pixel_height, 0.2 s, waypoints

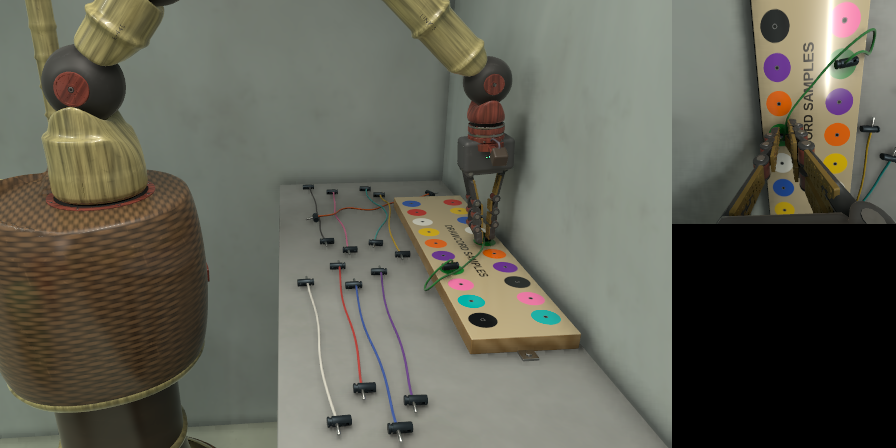R 280 419 1009, 7 100 1, -99 7 -9, 13. Base. Camera 475, 0 37 93, 100 0 0

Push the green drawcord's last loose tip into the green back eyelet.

R485220071500501501526 B500500500
